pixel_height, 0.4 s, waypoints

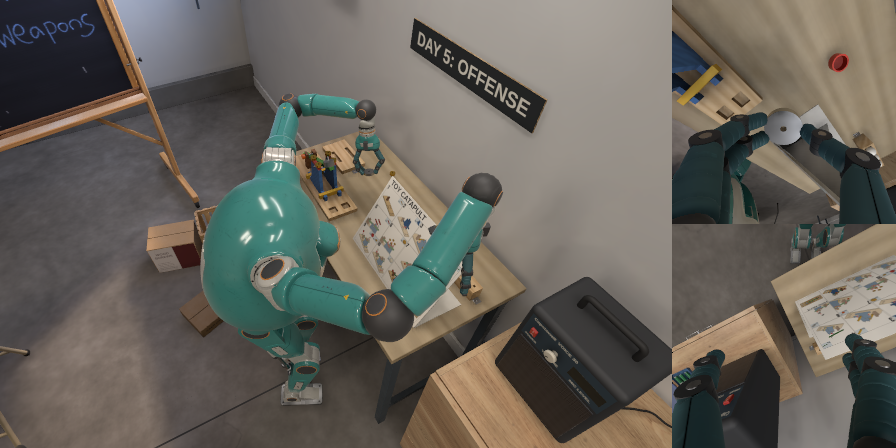R 278 774 561, 0 100 0, -8 0 100, 126, tips 0 -75 146, 12 74 147, -12 74 147. L 120 1010 1169, 9 97 -22, 96 -14 -24, 33, tips 0 26 145, 12 -25 146, -12 -23 147. Base. Camera 1204, 0 75 66, 100 1 0

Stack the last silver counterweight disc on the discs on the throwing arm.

R454262429500500500500i500500500m500500500 L351153244490491498485t500486496i500511497m500511497 B500500500
